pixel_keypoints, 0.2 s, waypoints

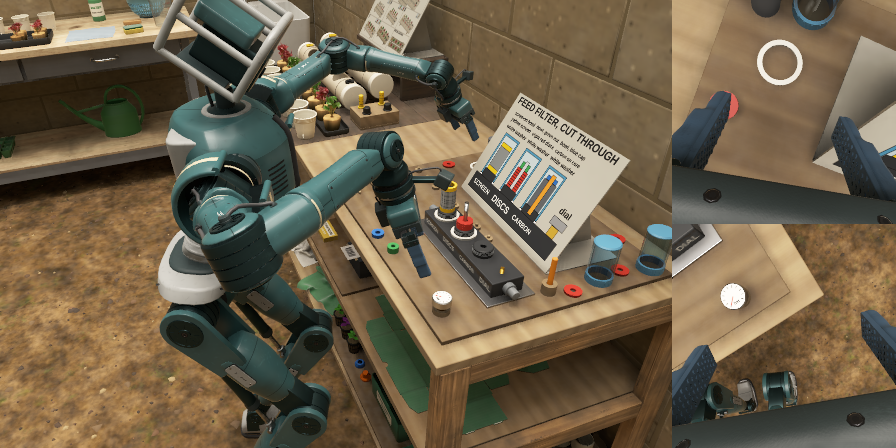R 150 45 995, 38 77 50, -2 55 -83, 110. L 368 -267 1595, 47 58 66, 44 49 -75, 77. Base. Camera 834, -4 -83 -55

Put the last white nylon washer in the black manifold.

R561456500 L619333527643386526622367525 B500500500
